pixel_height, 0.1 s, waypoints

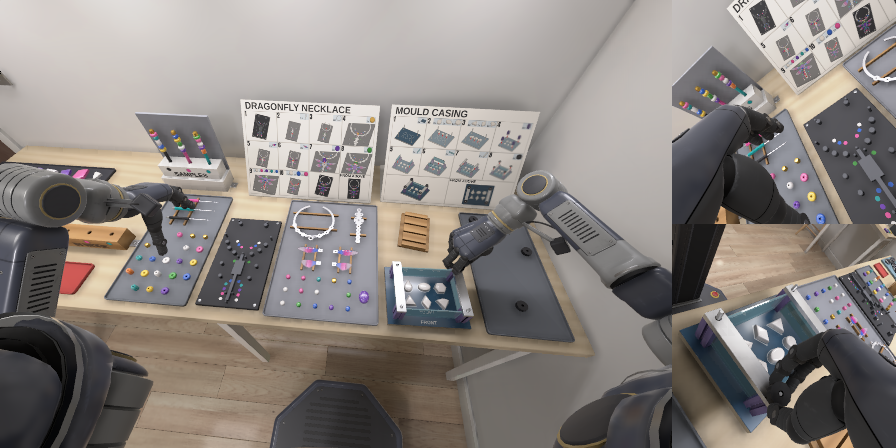R 311 583 314, 0 100 0, -94 0 -35, 16, tips 14 32 124, 25 63 126, 5 63 125, -10 40 59, -21 39 54. L -333 435 328, 0 100 0, -9 0 -100, 96, tips 15 12 123, 21 -106 124, 4 -106 125, -13 -107 122, -28 -104 102. Base. Camera 665, 0 80 61, 100 0 0

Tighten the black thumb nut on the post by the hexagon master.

R459265082501548501485t504531486i496482493m500483492r500501498l500501499 L175224230500500500500 B500500500
